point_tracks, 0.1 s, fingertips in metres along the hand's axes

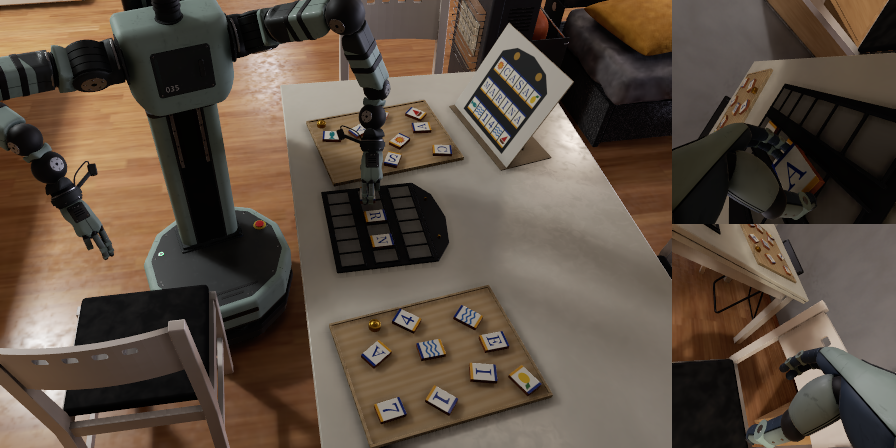R -540 46 1380, -1 68 73, 68 54 -50, 66, tips 13 0 105, 20 79 105, 5 79 105, -8 34 56. L 84 -84 1614, 3 70 72, 2 -72 70, 51, tips 13 -7 104, 19 -71 106, 5 -71 105, -8 -35 48. Base. Camera 1170, 0 -69 -73
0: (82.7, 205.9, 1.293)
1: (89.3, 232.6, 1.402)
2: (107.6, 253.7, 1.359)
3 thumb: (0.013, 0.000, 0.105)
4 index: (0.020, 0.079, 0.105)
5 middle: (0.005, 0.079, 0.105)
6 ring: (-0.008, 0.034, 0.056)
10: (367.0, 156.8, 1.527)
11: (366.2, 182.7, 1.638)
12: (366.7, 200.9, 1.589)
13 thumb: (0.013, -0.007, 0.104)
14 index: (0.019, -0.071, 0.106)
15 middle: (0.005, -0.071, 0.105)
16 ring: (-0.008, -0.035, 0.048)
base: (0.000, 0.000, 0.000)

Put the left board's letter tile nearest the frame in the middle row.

0: (82.5, 206.0, 1.293)
1: (89.2, 232.6, 1.402)
2: (107.5, 253.8, 1.359)
4 index: (0.020, 0.080, 0.105)
10: (369.6, 166.4, 1.502)
11: (366.4, 194.1, 1.608)
12: (374.3, 208.1, 1.570)
13 thumb: (0.013, -0.023, 0.103)
14 index: (0.019, -0.064, 0.106)
15 middle: (0.005, -0.063, 0.104)
16 ring: (-0.009, -0.035, 0.047)
